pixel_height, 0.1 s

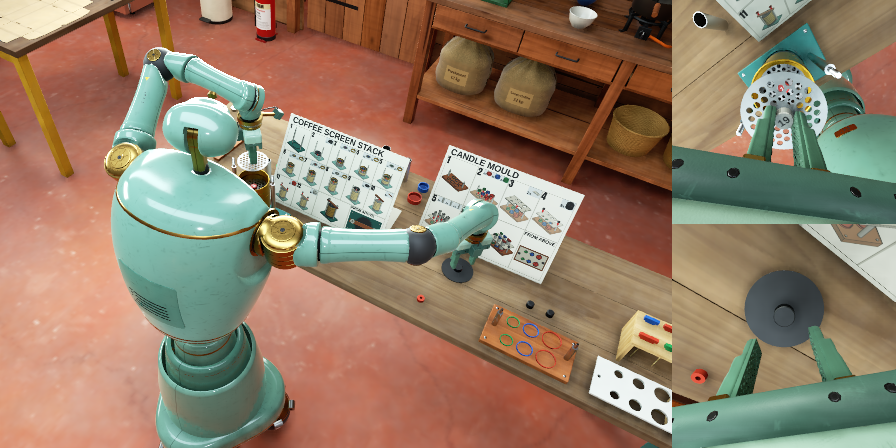R 468 1227 992, 0 100 -1, 96 0 29, 52. L -178 1033 1201, 0 100 1, 25 1 -97, 19. Base. Camera 1290, 5 74 67, 100 -7 0

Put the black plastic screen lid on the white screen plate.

R462261063 L252163229500499500482 B500500500
